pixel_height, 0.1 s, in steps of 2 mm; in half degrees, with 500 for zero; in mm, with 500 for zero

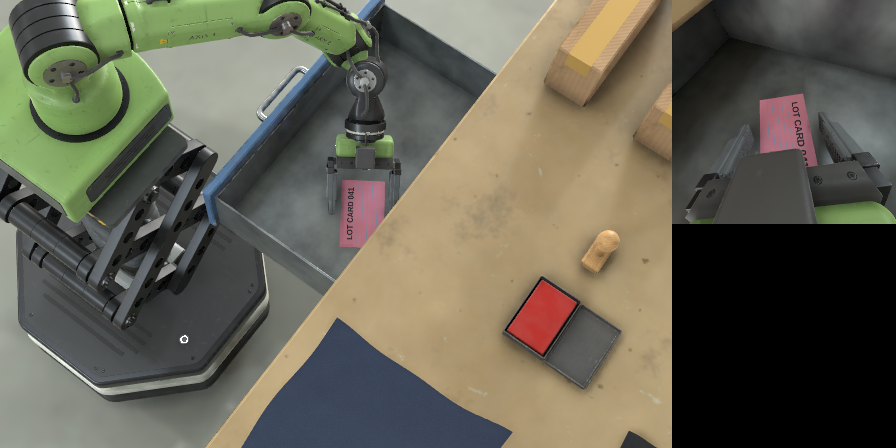R 88 1531 664, -1 64 -77, -100 0 1, 94. Camera 2208, 3 92 38, 100 -3 0

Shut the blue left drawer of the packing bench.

R360193359500499500500
